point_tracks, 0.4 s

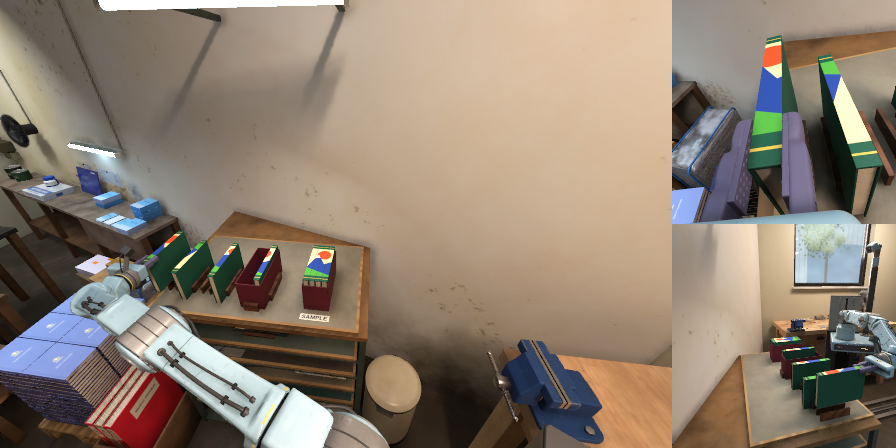R -600 117 847, 12 -45 89, 99 7 -10, 19. Camera 736, 0 -85 -52
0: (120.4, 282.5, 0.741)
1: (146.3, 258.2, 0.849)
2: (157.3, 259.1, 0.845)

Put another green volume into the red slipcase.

0: (106.2, 259.3, 0.685)
1: (138.4, 235.9, 0.791)
2: (144.4, 236.4, 0.789)
